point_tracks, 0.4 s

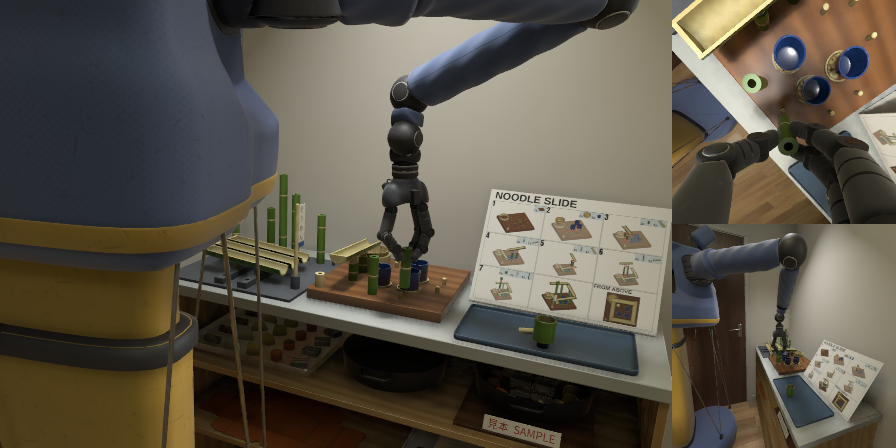R 160 66 1363, 3 97 23, 90 -12 41, 9, tips 0 -16 175, 15 15 177, -15 15 177. Base. Camera 1341, 3 -97 -24
0: (404.2, 200.6, 1.335)
1: (399.0, 252.3, 1.357)
2: (409.6, 250.5, 1.369)
3: (0.000, -0.016, 0.175)
4: (0.015, 0.015, 0.177)
5: (-0.015, 0.015, 0.177)
base: (0.000, 0.000, 0.000)

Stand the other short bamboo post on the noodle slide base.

0: (403.8, 201.8, 1.336)
1: (400.2, 253.2, 1.360)
2: (407.6, 252.0, 1.368)
3: (0.000, 0.004, 0.166)
4: (0.015, -0.003, 0.170)
5: (-0.015, 0.000, 0.171)
